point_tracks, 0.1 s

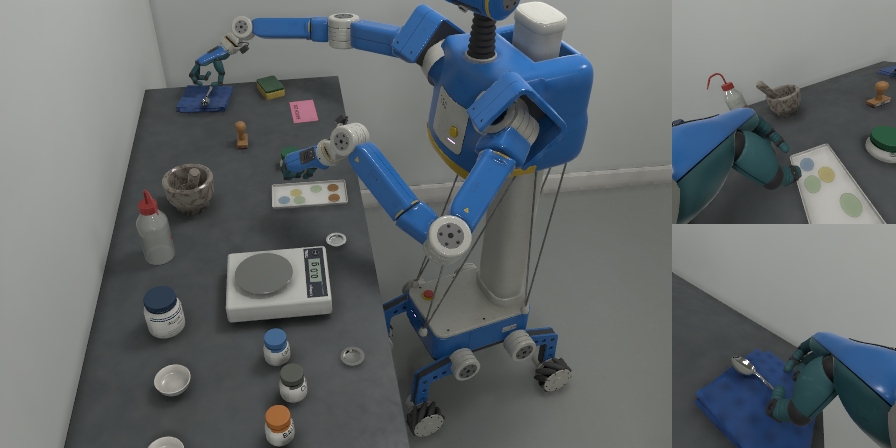R -415 -438 2297, -13 92 37, -98 -5 -21, 13, tips 17 27 107, 17 67 108, 7 43 74. L -97 -121 1816, -13 40 91, 98 -9 18, 14, tips 15 -27 124, 15 -67 125, 6 -44 74. Base. Camera 1176, -3 -77 -64
0: (207.9, 48.8, 2.253)
1: (210.9, 87.1, 2.300)
2: (200.3, 86.1, 2.293)
3: (0.017, 0.027, 0.107)
4: (0.017, 0.067, 0.108)
5: (0.007, 0.043, 0.074)
10: (300.6, 151.7, 1.707)
11: (303.3, 174.6, 1.819)
12: (290.1, 175.6, 1.813)
13: (0.015, -0.027, 0.124)
14: (0.015, -0.067, 0.125)
15: (0.006, -0.044, 0.074)
base: (0.000, 0.000, 0.000)

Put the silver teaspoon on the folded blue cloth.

0: (207.5, 45.3, 2.245)
1: (212.6, 84.0, 2.294)
2: (197.7, 82.6, 2.284)
3: (0.015, 0.018, 0.107)
4: (0.016, 0.077, 0.108)
5: (0.007, 0.043, 0.075)
10: (300.6, 151.7, 1.707)
11: (303.4, 174.6, 1.819)
12: (290.0, 175.6, 1.813)
14: (0.015, -0.068, 0.125)
15: (0.006, -0.043, 0.074)
